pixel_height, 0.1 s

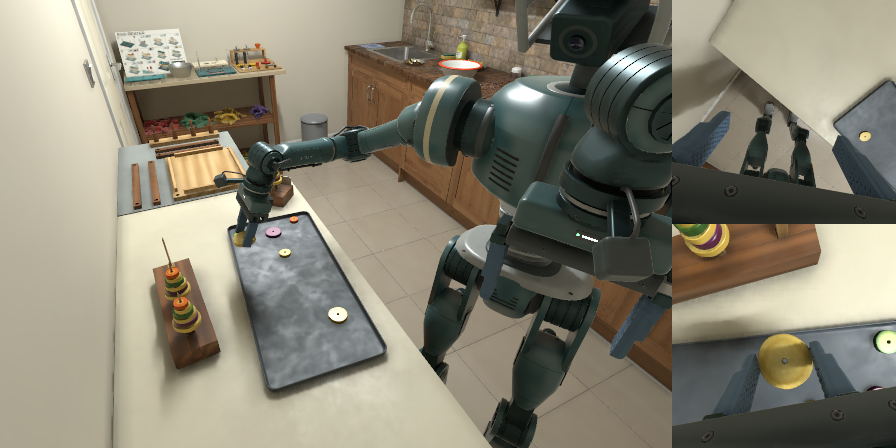R -230 570 762, -33 93 -17, -46 0 89, 54. L 211 286 257, 0 100 0, -80 0 60, 110. Base. Camera 690, 0 57 82, 100 0 0

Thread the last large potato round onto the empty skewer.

R220231139500500500498 L549311403
